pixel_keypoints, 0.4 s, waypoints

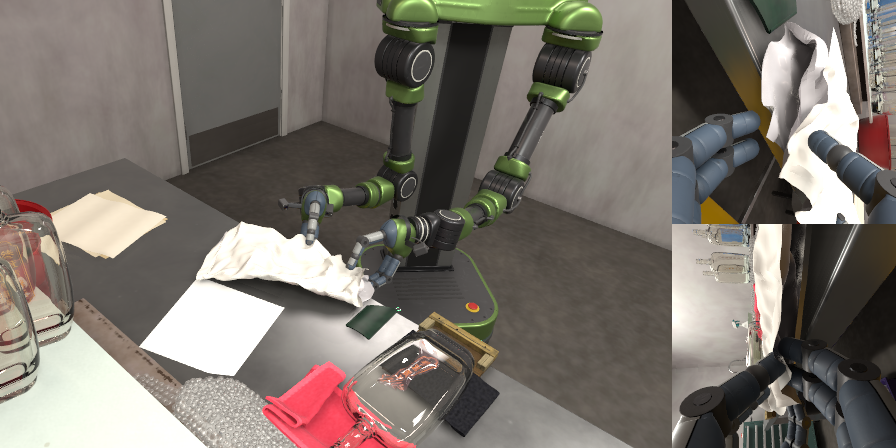R -59 38 1067, -6 67 -74, -20 72 67, 0, tips 0 -6 146, 12 4 148, -12 4 148. L 48 101 1004, -73 63 -26, -47 -75 -47, 36, tips 0 27 146, 12 -26 147, -12 -26 147. Camera 1403, 7 -83 -55

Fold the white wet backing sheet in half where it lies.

R477472500473519498472531502t500512494i500489495m500489495 L560519501515562503525587500t500500500i500500500m500500500
